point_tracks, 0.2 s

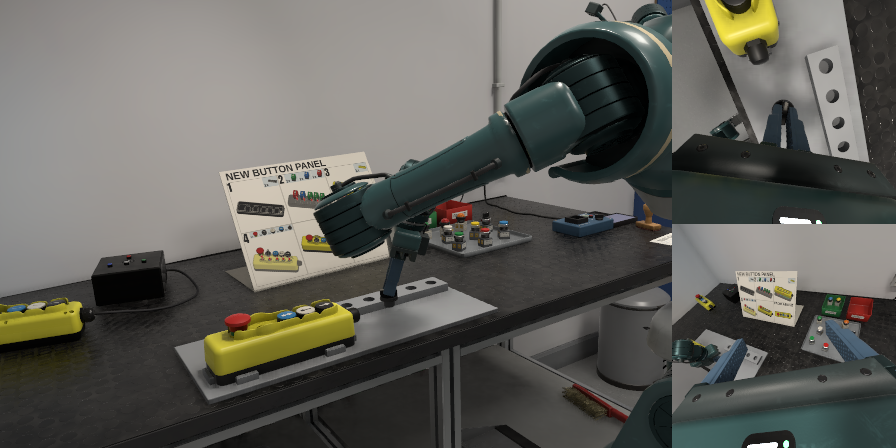R 455 -312 1231, -75 37 55, 50 -23 84, 110. L 100 117 1068, -23 94 24, 3 -24 97, 8. Base. Camera 459, -7 -97 -24
0: (603.9, 47.0, 1.165)
1: (541.6, 78.0, 1.176)
2: (553.0, 76.6, 1.285)
10: (405.3, 225.2, 1.039)
11: (388.3, 283.4, 1.082)
12: (389.2, 288.7, 1.054)
base: (0.000, 0.000, 0.000)

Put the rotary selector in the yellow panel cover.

0: (603.8, 47.0, 1.165)
1: (541.5, 78.0, 1.176)
2: (552.9, 76.6, 1.285)
10: (386.3, 215.7, 1.010)
11: (371.8, 276.1, 1.053)
12: (370.3, 279.8, 1.034)
